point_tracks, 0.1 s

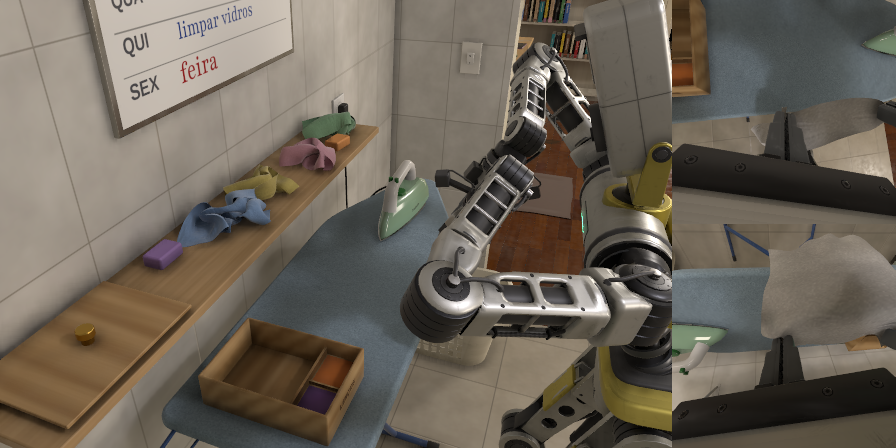R 255 -18 1153, -50 70 51, -16 50 -85, 2. L 199 47 1040, -38 58 72, 64 -40 65, 2. Base. Camera 1653, -2 -87 -50
0: (494.2, 170.9, 1.092)
1: (457.1, 211.6, 1.162)
2: (457.3, 216.7, 1.144)
10: (476.9, 210.3, 0.953)
11: (444.0, 245.7, 1.047)
12: (437.8, 250.8, 1.033)
base: (0.000, 0.000, 0.000)

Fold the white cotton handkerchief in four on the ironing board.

0: (492.7, 181.1, 1.104)
1: (456.4, 220.7, 1.175)
2: (456.6, 226.2, 1.156)
10: (475.9, 221.4, 0.965)
11: (443.4, 255.8, 1.059)
12: (436.9, 261.5, 1.043)
